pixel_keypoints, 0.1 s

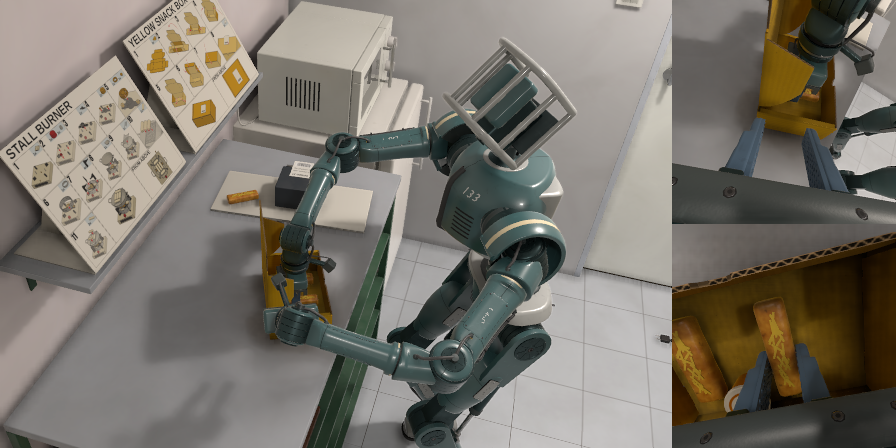R -104 195 1752, -4 77 64, 17 63 -75, 25. L -105 194 1524, -12 0 99, 99 -9 12, 40. Base. Camera 1308, 5 -76 -64

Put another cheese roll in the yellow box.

R458566505457605508459630501 L455641500 B500500500
